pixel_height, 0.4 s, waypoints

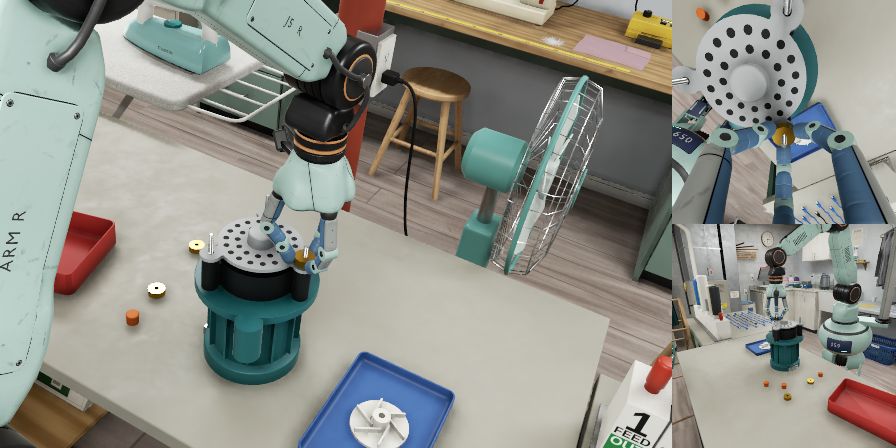R 30 520 660, 0 100 1, 100 0 -1, 21, tips 0 -19 147, 15 12 147, -16 9 146. Base. Camera 733, 8 58 81, 99 -13 0

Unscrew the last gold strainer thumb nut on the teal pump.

R304253214499389499484t500509496i489489493m512494494 B500500500
